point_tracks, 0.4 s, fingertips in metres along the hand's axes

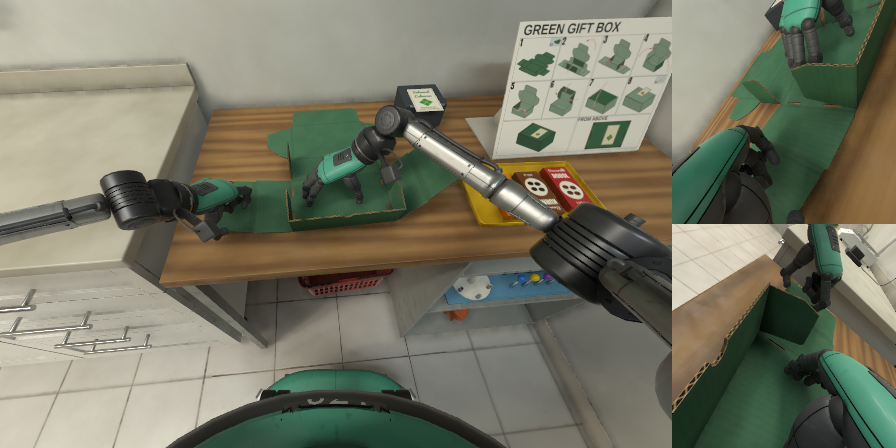R -4 -55 607, -3 56 83, -100 3 -6, 96, tips 16 -12 122, 21 105 124, 4 107 125, -13 107 122, -28 104 102. L -217 -9 563, -2 49 87, -47 76 -44, 35, tips 18 -12 110, 15 -81 111, 6 -44 74, -10 -40 66, -22 -39 60. Base. Head 0 49. Camera 480, 0 -58 -82
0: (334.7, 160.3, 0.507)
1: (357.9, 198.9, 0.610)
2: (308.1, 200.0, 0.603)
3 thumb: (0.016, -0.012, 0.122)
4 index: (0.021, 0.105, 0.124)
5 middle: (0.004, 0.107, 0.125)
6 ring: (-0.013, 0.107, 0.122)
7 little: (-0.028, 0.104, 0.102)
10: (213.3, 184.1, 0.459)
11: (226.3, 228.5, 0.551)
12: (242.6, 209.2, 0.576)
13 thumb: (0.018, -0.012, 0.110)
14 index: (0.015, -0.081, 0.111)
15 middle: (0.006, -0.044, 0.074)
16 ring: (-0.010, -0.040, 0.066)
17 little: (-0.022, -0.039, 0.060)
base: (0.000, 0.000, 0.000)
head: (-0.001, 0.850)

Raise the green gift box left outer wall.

0: (334.0, 166.2, 0.521)
1: (356.9, 203.2, 0.621)
2: (311.7, 205.4, 0.617)
3 thumb: (0.016, -0.008, 0.123)
5 middle: (0.005, 0.099, 0.128)
7 little: (-0.028, 0.104, 0.103)
10: (225.3, 165.7, 0.435)
11: (227.3, 214.3, 0.523)
12: (244.1, 197.4, 0.550)
13 thumb: (0.015, -0.015, 0.109)
15 middle: (0.006, -0.044, 0.075)
17 little: (-0.021, -0.039, 0.060)
